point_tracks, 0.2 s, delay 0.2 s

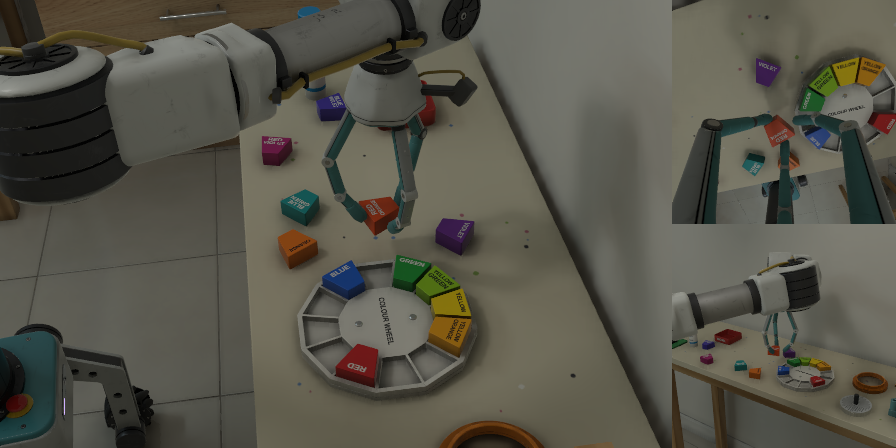R 57 -12 1028, 4 76 65, -62 53 -58, 38, tips 0 -27 199, 19 11 198, -22 15 200. Camera 1513, -6 -75 -65
0: (384.0, 126.8, 0.950)
1: (398.5, 199.5, 1.045)
2: (369.5, 225.5, 1.012)
3: (0.000, -0.027, 0.199)
4: (0.019, 0.011, 0.198)
5: (-0.022, 0.015, 0.200)

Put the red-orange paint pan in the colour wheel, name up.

0: (402.9, 187.3, 0.865)
1: (396.0, 271.4, 0.951)
2: (404.5, 296.2, 0.916)
3: (0.000, -0.023, 0.198)
4: (0.019, 0.011, 0.199)
5: (-0.019, 0.011, 0.199)
